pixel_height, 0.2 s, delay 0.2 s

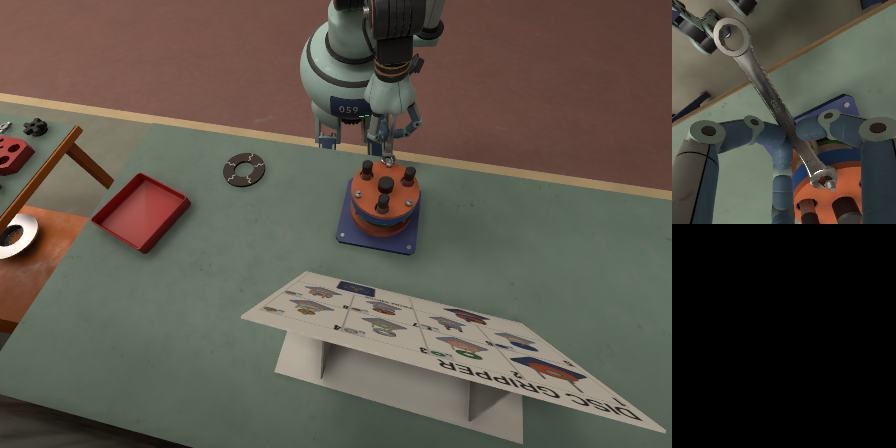R 99 507 489, 7 100 -3, 35 -5 -94, 7, tips 0 -8 133, 17 10 133, -7 2 132. Base. Camera 614, -2 88 48, 100 2 0

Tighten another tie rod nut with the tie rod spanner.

R387138108500501500493t500503498i495497497m505499497 B500500500
